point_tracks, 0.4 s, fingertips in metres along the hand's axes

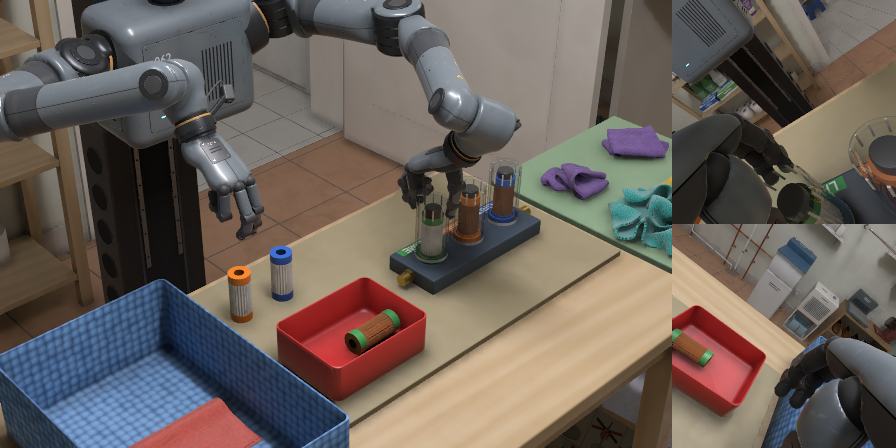R -155 -8 1704, 1 84 54, 65 41 -64, 49, tips 17 14 123, 26 79 125, 6 80 125, -13 40 67. L 166 -35 1916, 0 84 54, 79 33 -52, 50, tips 17 -12 123, 26 -79 125, 6 -78 125, -14 -43 57. Base. Camera 1990, -1 -84 -54
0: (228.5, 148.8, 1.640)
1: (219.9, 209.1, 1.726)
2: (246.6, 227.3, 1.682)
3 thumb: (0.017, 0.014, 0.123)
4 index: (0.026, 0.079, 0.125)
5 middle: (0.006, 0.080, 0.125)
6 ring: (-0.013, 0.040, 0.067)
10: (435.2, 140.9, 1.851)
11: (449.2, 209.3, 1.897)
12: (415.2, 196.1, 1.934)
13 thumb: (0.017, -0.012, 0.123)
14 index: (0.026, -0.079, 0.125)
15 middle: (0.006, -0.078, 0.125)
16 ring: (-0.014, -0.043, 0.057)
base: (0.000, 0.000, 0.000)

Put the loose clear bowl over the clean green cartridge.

0: (228.0, 147.9, 1.640)
1: (219.5, 208.3, 1.727)
2: (246.1, 226.5, 1.683)
4 index: (0.027, 0.079, 0.125)
6 ring: (-0.013, 0.040, 0.066)
10: (434.9, 137.4, 1.849)
11: (450.2, 206.4, 1.894)
12: (414.0, 192.6, 1.933)
13 thumb: (0.017, -0.009, 0.124)
14 index: (0.027, -0.082, 0.125)
15 middle: (0.006, -0.080, 0.124)
16 ring: (-0.013, -0.043, 0.057)
